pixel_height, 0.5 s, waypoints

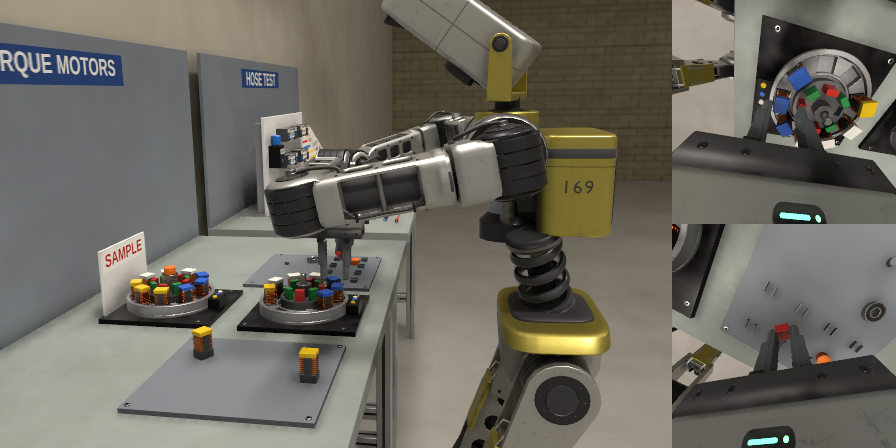R 10 364 1414, -13 99 -10, -58 0 81, 17. L -8 341 1159, 0 100 0, -98 0 18, 33. Base. Camera 422, 0 21 98, 100 2 0

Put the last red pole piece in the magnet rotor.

R345253054475500535483 L334271081500501500500 B500500501
